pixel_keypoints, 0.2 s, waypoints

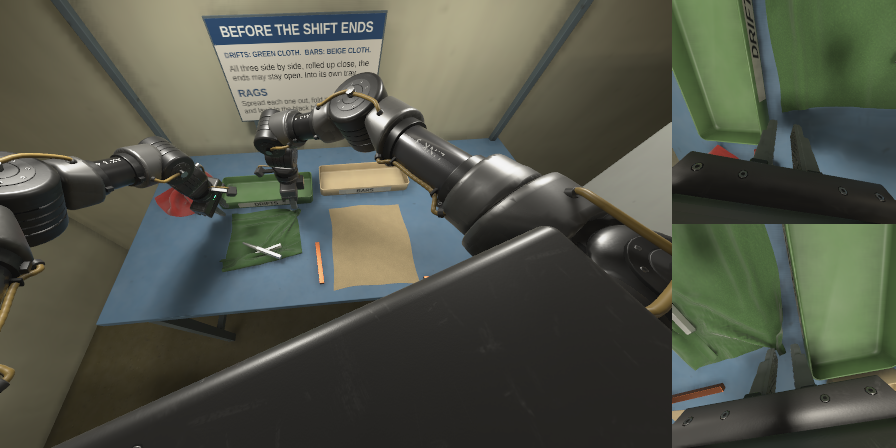R -146 -76 777, 0 54 84, -10 -84 53, 20. L -383 -50 760, -2 32 95, -22 92 -32, 20. Base. Head -23 57. Camera 670, 0 -54 -84

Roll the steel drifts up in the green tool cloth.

R451429500457473500457459500 L368453501385485501389469501 B500500500 E501500
